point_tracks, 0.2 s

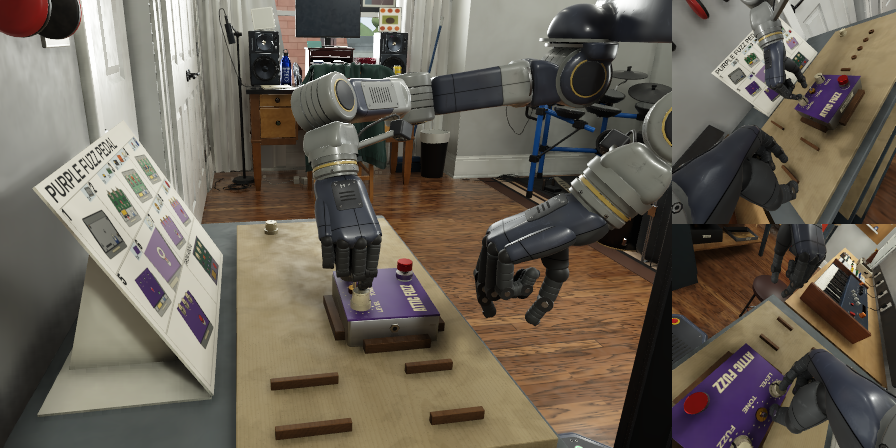R 31 71 706, 0 86 52, 27 50 -82, 11, tips 15 26 125, 16 61 123, 6 43 74, -10 40 66, -21 39 59. L 188 91 558, -4 94 35, 97 12 -22, 16, tips 15 -25 124, 15 -69 126, 6 -43 74, -10 -40 66, -21 -39 59. Base. Camera 405, 1 -94 -34
0: (359.3, 197.7, 0.644)
1: (354.1, 269.2, 0.719)
2: (361.1, 282.5, 0.693)
3: (0.015, 0.026, 0.125)
4: (0.016, 0.061, 0.123)
5: (0.006, 0.043, 0.074)
6: (-0.010, 0.040, 0.066)
7: (-0.021, 0.039, 0.059)
10: (529.6, 201.5, 0.517)
11: (528.3, 310.7, 0.554)
12: (493.1, 305.3, 0.563)
13: (0.015, -0.025, 0.124)
14: (0.015, -0.069, 0.126)
15: (0.006, -0.043, 0.074)
16: (-0.010, -0.040, 0.066)
17: (-0.021, -0.039, 0.059)
base: (0.000, 0.000, 0.000)

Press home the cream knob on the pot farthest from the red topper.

0: (357.5, 206.5, 0.652)
1: (351.4, 273.1, 0.732)
2: (359.8, 290.2, 0.701)
4: (0.014, 0.076, 0.127)
10: (527.7, 201.7, 0.517)
11: (526.8, 311.0, 0.555)
12: (491.6, 305.6, 0.563)
14: (0.015, -0.069, 0.125)
15: (0.006, -0.044, 0.073)
16: (-0.010, -0.041, 0.066)
